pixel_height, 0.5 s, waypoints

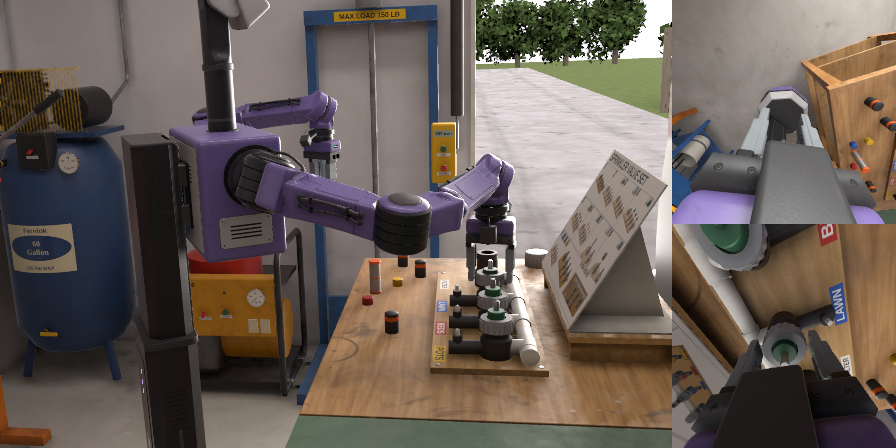R 304 477 1487, 0 100 -1, -94 0 34, 67. L -49 367 2012, 0 100 0, 79 0 -62, 41. Base. Camera 553, -1 23 97, 100 4 0

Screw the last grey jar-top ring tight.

R489274076500496500450 L322184186 B500500500
